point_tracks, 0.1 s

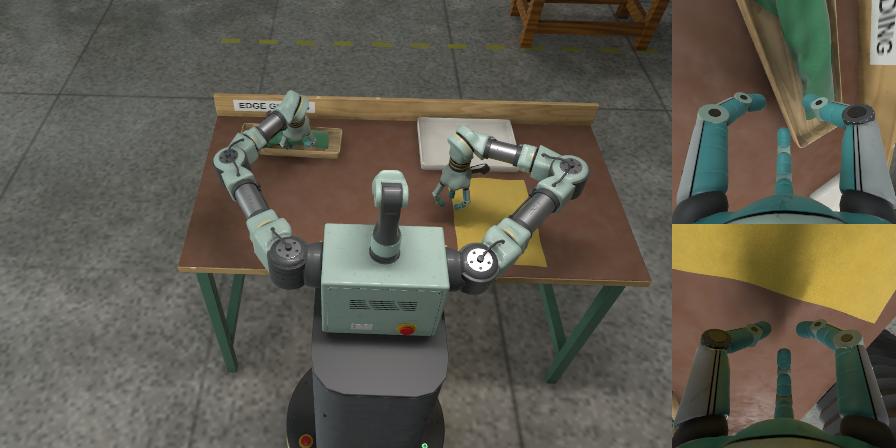R 350 -70 1715, -1 64 76, -28 73 -62, 34, tips 0 -25 146, 21 12 146, -21 12 145. L -128 -281 1882, -2 28 96, -12 -95 27, 48, tips 0 32 147, 28 -16 147, -27 -16 147. Base. Camera 1360, 1 -64 -77
0: (456.2, 172.0, 1.623)
1: (450.8, 193.9, 1.731)
2: (448.1, 206.3, 1.698)
3: (0.000, -0.025, 0.146)
4: (0.021, 0.012, 0.146)
5: (-0.021, 0.012, 0.145)
10: (295.1, 123.2, 1.767)
11: (295.9, 130.0, 1.891)
12: (298.1, 148.4, 1.873)
13: (0.000, 0.032, 0.147)
14: (0.028, -0.016, 0.147)
15: (-0.027, -0.016, 0.147)
base: (0.000, 0.000, 0.000)

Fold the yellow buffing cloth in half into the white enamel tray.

0: (452.2, 172.4, 1.626)
1: (449.4, 194.5, 1.734)
2: (441.9, 206.4, 1.702)
3: (0.000, -0.027, 0.147)
4: (0.023, 0.014, 0.147)
5: (-0.023, 0.013, 0.147)
10: (304.8, 130.7, 1.745)
11: (301.8, 141.3, 1.866)
12: (307.6, 156.1, 1.849)
13: (0.000, 0.029, 0.147)
14: (0.025, -0.014, 0.147)
15: (-0.024, -0.014, 0.147)
